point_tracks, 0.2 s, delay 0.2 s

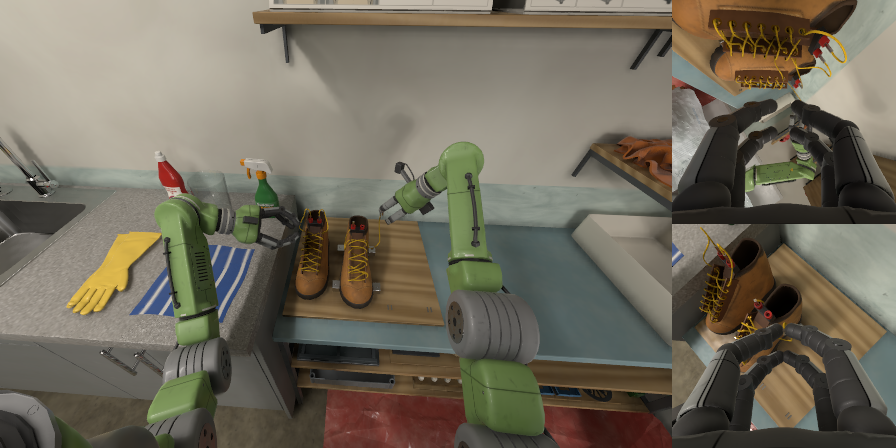R 149 -29 724, -41 37 83, 73 -41 55, 0, tips 18 -8 146, 18 9 146, -18 4 147, -18 -6 147. L -116 17 671, 84 14 53, 1 -97 24, 14, tips 18 15 147, 18 -15 147, -18 -15 147, -18 15 147. Base. Camera 725, 1 -74 -67
0: (415.7, 192.9, 0.625)
1: (385.0, 214.1, 0.719)
2: (389.4, 211.3, 0.730)
3: (0.018, -0.008, 0.146)
4: (0.018, 0.009, 0.146)
5: (-0.018, 0.004, 0.147)
6: (-0.018, -0.006, 0.147)
10: (244.5, 223.0, 0.607)
11: (291.5, 223.0, 0.675)
12: (290.8, 235.6, 0.666)
13: (0.018, 0.015, 0.147)
14: (0.018, -0.015, 0.147)
15: (-0.018, -0.015, 0.147)
16: (-0.018, 0.015, 0.147)
base: (0.000, 0.000, 0.000)

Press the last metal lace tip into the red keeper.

0: (392.0, 202.7, 0.636)
1: (371.2, 217.6, 0.745)
2: (377.3, 216.5, 0.750)
3: (0.018, 0.001, 0.142)
4: (0.018, -0.006, 0.140)
5: (-0.018, -0.012, 0.139)
6: (-0.018, 0.010, 0.139)
10: (244.3, 222.9, 0.607)
11: (291.4, 223.0, 0.674)
12: (290.7, 235.6, 0.666)
13: (0.018, 0.016, 0.146)
14: (0.018, -0.015, 0.146)
15: (-0.018, -0.016, 0.147)
16: (-0.018, 0.016, 0.147)
